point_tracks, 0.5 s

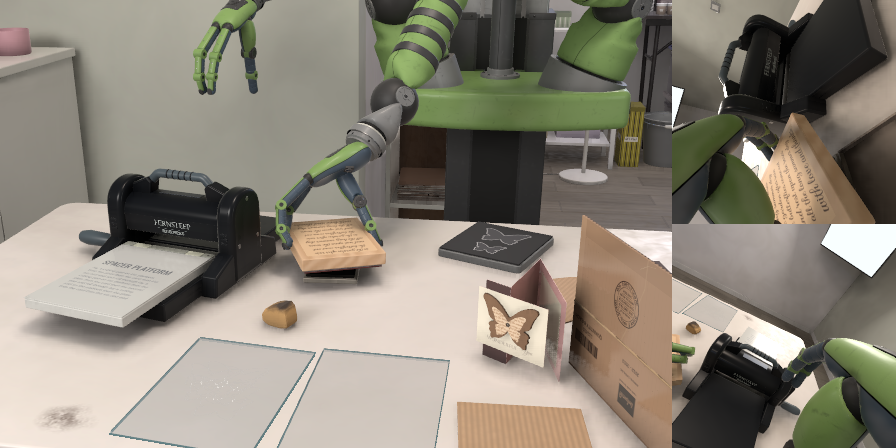R -178 -234 1390, -7 98 18, -45 13 -88, 118, tips 16 -27 141, 23 110 144, 6 110 144. L -2 25 1238, 5 96 -27, 98 0 21, 118, tips 15 25 142, 23 -113 143, 7 -113 143. Camera 1225, -1 -94 -33
0: (234.2, 13.5, 1.368)
1: (252.6, 86.4, 1.451)
2: (206.7, 85.0, 1.329)
3: (0.016, -0.027, 0.141)
4: (0.023, 0.110, 0.144)
5: (0.006, 0.110, 0.144)
10: (329.5, 165.3, 1.271)
11: (377.5, 239.5, 1.253)
12: (288.7, 239.6, 1.224)
13: (0.015, 0.025, 0.142)
14: (0.023, -0.113, 0.143)
15: (0.007, -0.113, 0.143)

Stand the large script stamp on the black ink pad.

0: (234.3, 13.5, 1.368)
1: (252.6, 86.4, 1.451)
2: (206.8, 85.0, 1.329)
10: (329.4, 173.0, 1.275)
11: (374.8, 246.8, 1.256)
12: (292.7, 247.7, 1.229)
13: (0.014, 0.001, 0.147)
14: (0.021, -0.078, 0.145)
15: (0.006, -0.092, 0.144)
